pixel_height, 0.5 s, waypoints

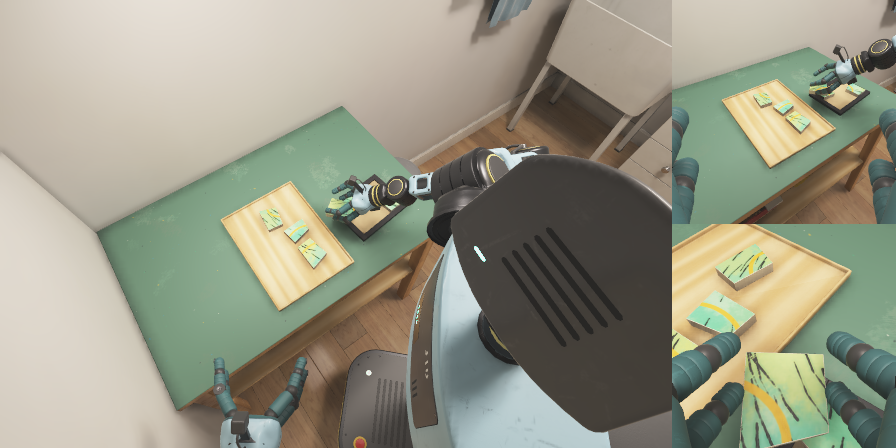R -5 954 613, -78 60 21, 26 1 96, 52, tips 19 -34 131, 19 34 131, -19 35 131, -19 -35 131. L -126 659 101, 0 34 94, 100 0 0, 112, tips 19 66 131, 19 -66 131, -19 -66 131, -19 66 131. Base. Camera 1047, -1 87 50, 100 1 0

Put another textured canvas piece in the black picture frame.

R366183074500548500501t500500500i500501500m500495500r500505500 L261371389i500500500 B500500500
